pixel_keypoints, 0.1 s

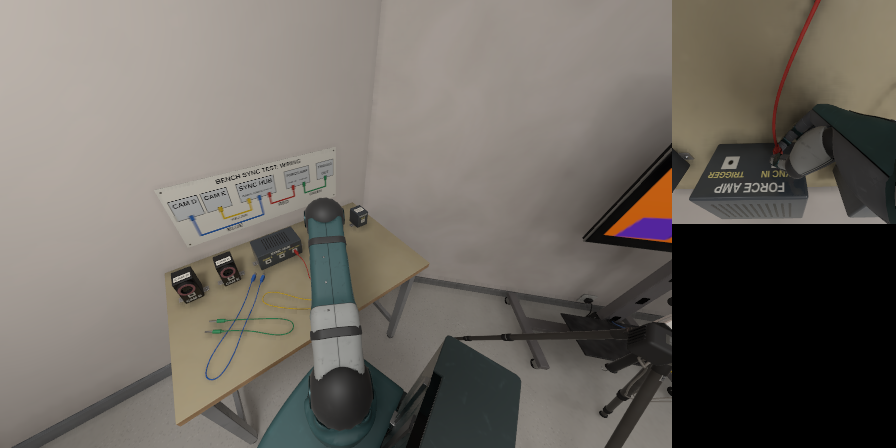R -47 83 1122, 13 -48 87, -31 81 50, 0, tips 16 37 123, 17 59 125, 6 45 63. Base. Head -53 39. Camera 817, 0 -77 -63

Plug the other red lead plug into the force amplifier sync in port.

R485544503490520502489524502t503530485i505469484m500500500 B500500500
